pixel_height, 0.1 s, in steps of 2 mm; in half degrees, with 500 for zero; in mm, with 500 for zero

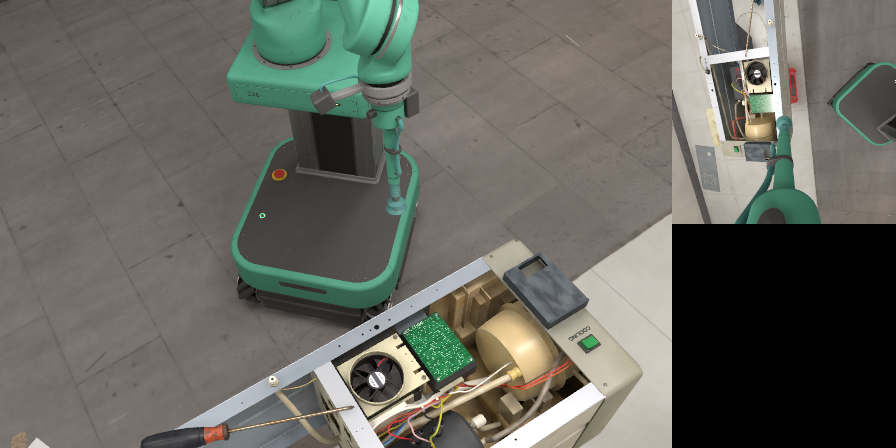R 27 783 610, 5 98 -17, -56 17 81, 40. Camera 1766, -7 80 60, 100 8 0

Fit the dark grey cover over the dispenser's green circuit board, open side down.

R428217482496500494500
